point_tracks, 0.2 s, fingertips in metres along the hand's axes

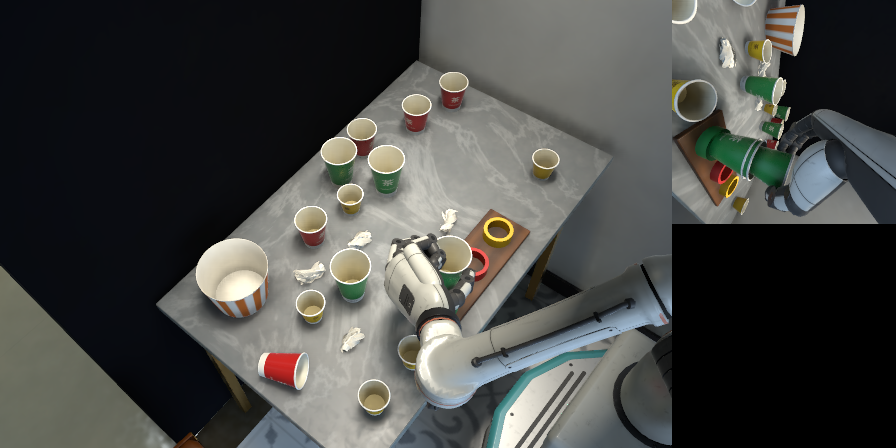R 190 69 1117, 58 -34 74, -79 -45 41, 64, tips 22 23 177, 34 107 178, 9 110 177, -14 58 87, -30 57 78. Base. Camera 1152, -7 -56 -82
0: (409.6, 291.2, 1.028)
1: (464.5, 274.3, 1.100)
2: (423.2, 251.2, 1.134)
3 thumb: (0.022, 0.023, 0.177)
4 index: (0.034, 0.107, 0.178)
5 middle: (0.009, 0.110, 0.177)
6 ring: (-0.014, 0.058, 0.087)
7 little: (-0.030, 0.057, 0.078)
base: (0.000, 0.000, 0.000)

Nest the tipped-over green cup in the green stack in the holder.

0: (409.9, 295.8, 1.044)
1: (465.2, 280.5, 1.115)
2: (422.1, 256.4, 1.152)
3 thumb: (0.022, 0.020, 0.177)
4 index: (0.034, 0.110, 0.178)
5 middle: (0.009, 0.113, 0.177)
6 ring: (-0.014, 0.058, 0.086)
